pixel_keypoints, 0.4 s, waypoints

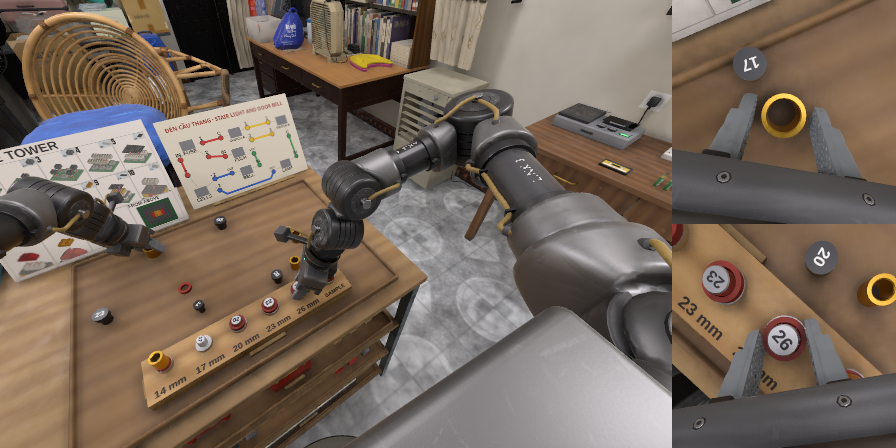R -84 141 621, -41 63 65, 4 -71 71, 37. L -497 63 732, 2 36 93, 100 3 -3, 48. Base. Camera 597, 0 -71 -71

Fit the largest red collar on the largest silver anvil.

R482548500460613491464572508 L280512500320533501309533499 B500500500
